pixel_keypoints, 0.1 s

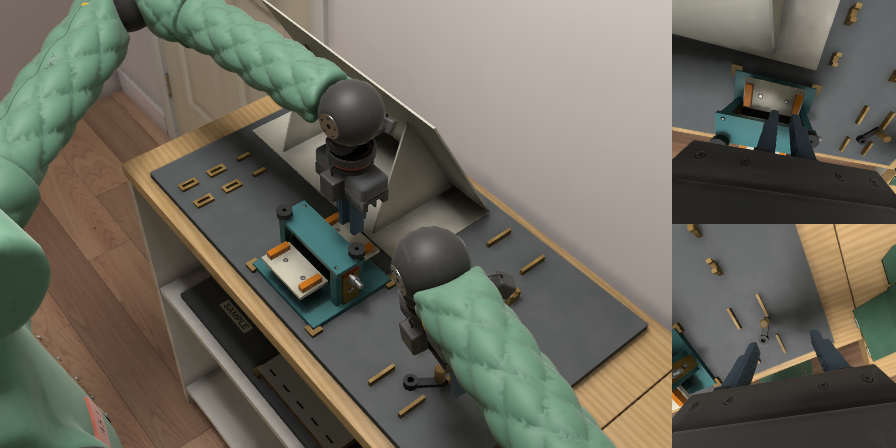R 139 182 1077, 16 65 74, 45 62 -64, 71. L 23 -5 1246, 1 68 73, 61 57 -54, 17. Camera 1033, -1 -68 -73

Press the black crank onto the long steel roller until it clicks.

R564641541574686528591737547 L486375510492470513485459505
